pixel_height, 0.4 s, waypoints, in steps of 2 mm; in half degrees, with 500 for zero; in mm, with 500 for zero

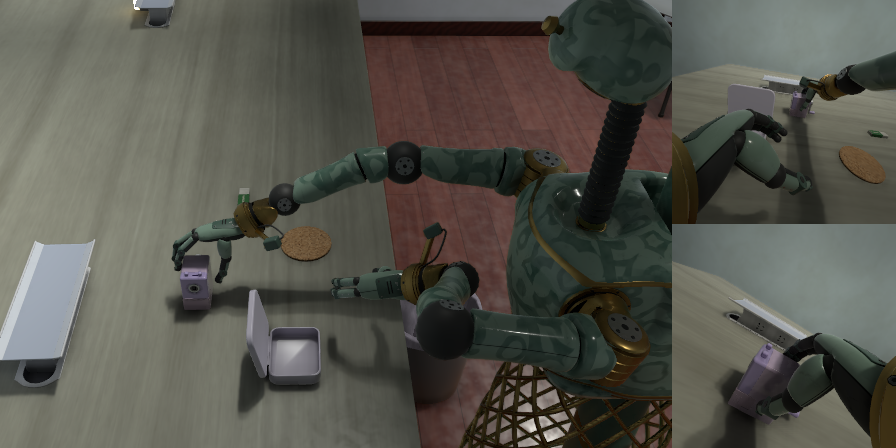R -224 907 940, -35 89 -28, -93 -35 7, 61, tips 13 2 104, 18 75 105, 4 76 105. L 53 871 889, -34 59 74, 91 0 41, 62, tips 13 -2 105, 18 -77 105, 3 -77 105. Camera 1719, 1 65 76, 100 -2 0

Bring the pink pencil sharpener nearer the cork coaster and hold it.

R198271404500501500487t500509500i500497500m500492500 L356277424500500500501t500501500i500500500m500500500
